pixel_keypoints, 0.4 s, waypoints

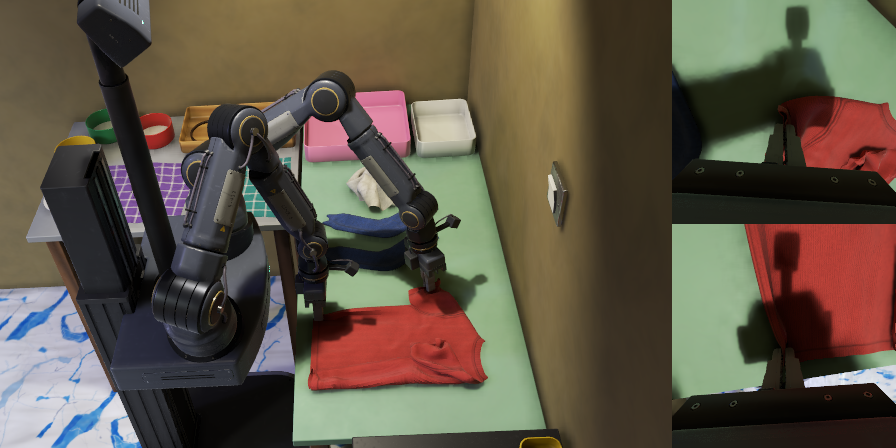R -41 210 1753, 6 79 61, -1 61 -79, 4. L 220 143 1774, 18 78 60, 41 50 -77, 3. Base. Camera 1368, -6 -73 -68

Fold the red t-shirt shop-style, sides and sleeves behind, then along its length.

R478575487482627488482634492 L581529472595591471590579475 B500500500
